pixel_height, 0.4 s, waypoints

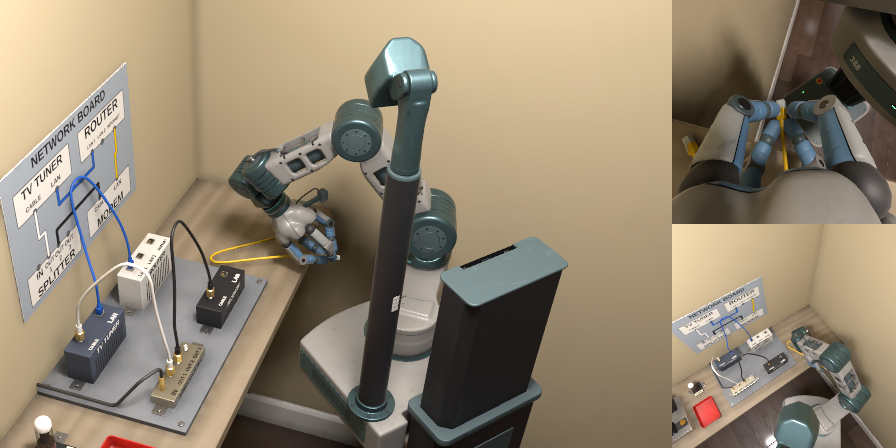R 68 1270 1550, 66 75 0, -55 48 -68, 13, tips 0 -20 158, 20 0 158, 0 12 156, -18 0 159. Base. Camera 1312, 4 61 79, 100 -7 0

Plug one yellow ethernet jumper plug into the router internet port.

R324253041500500500487t500500500i500500500m500493500r515500493 B500500500
